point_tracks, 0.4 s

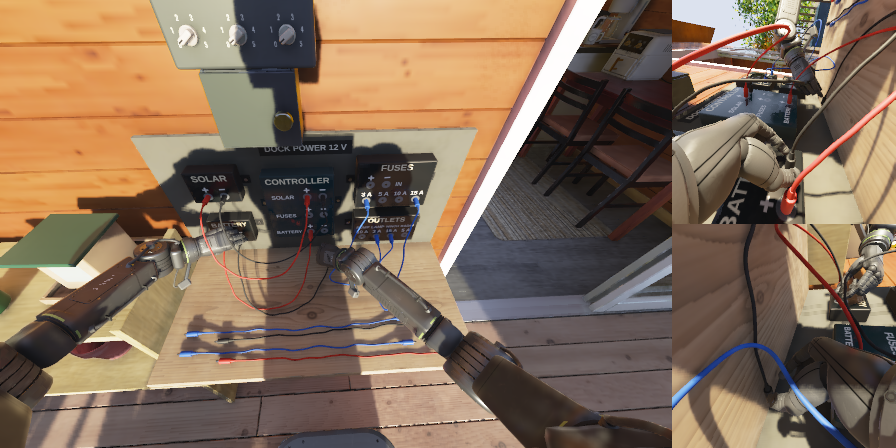R -18 103 772, 12 2 99, -98 -13 12, 13, tips 12 21 105, 13 56 106, 5 37 62, -9 34 56, -18 32 50. L -277 52 709, 27 -5 96, -90 34 27, 12, tips 13 -22 105, 13 -57 105, 6 -37 62, -8 -34 55, -18 -33 49. Base. Camera 654, 0 -70 -72
0: (322.6, 261.2, 0.653)
1: (334.3, 256.7, 0.770)
2: (324.1, 255.3, 0.774)
3: (0.012, 0.021, 0.105)
4: (0.013, 0.056, 0.106)
5: (0.005, 0.037, 0.062)
6: (-0.009, 0.034, 0.056)
7: (-0.018, 0.032, 0.050)
10: (206.5, 247.0, 0.593)
11: (234.0, 242.7, 0.713)
12: (243.0, 239.2, 0.704)
13: (0.013, -0.022, 0.105)
14: (0.013, -0.057, 0.105)
15: (0.006, -0.037, 0.062)
16: (-0.008, -0.034, 0.055)
17: (-0.018, -0.033, 0.049)
base: (0.000, 0.000, 0.000)

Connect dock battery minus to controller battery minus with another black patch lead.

0: (323.4, 260.1, 0.664)
1: (334.9, 255.8, 0.781)
2: (324.8, 254.3, 0.785)
3: (0.013, 0.021, 0.105)
10: (206.5, 247.0, 0.593)
11: (234.1, 242.7, 0.713)
12: (243.1, 239.1, 0.704)
13: (0.013, -0.021, 0.105)
14: (0.012, -0.057, 0.105)
